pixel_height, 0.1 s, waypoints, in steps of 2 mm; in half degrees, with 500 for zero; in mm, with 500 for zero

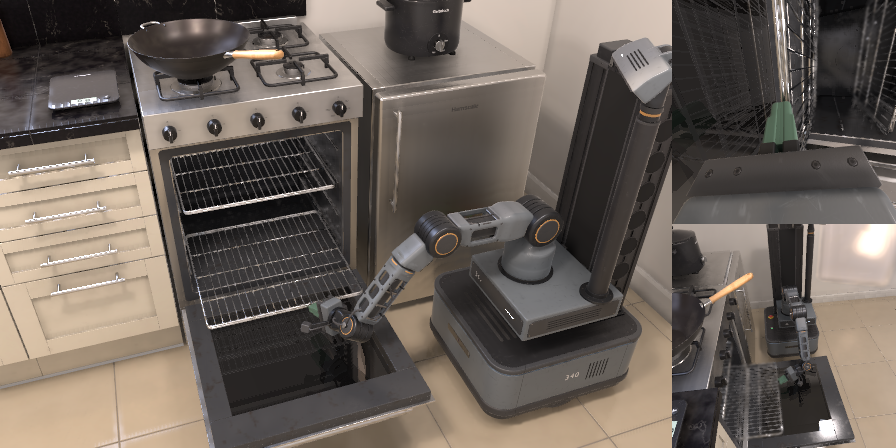R -67 1274 1395, -60 28 75, -18 -96 22, 0. Camera 1584, 0 57 82, 100 1 0

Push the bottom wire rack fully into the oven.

R312298155500500499500
